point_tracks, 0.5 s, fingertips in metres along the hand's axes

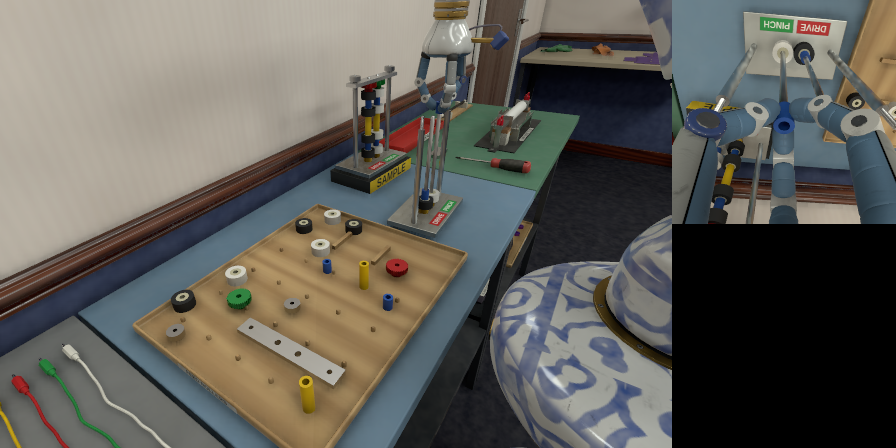R 208 -237 754, 3 86 51, -85 29 -43, 10, tips 0 -12 146, 11 7 146, -13 7 146. Base. Camera 1220, -4 -85 -52
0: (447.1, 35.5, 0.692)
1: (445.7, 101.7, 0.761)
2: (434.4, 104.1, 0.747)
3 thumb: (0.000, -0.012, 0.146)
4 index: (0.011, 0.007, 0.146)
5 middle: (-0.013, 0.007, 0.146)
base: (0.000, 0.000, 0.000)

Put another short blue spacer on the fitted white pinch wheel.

0: (442.1, 79.2, 0.732)
1: (439.3, 138.9, 0.798)
2: (432.2, 140.8, 0.789)
3 thumb: (0.000, -0.004, 0.142)
4 index: (0.003, 0.001, 0.141)
5 middle: (-0.003, 0.000, 0.140)
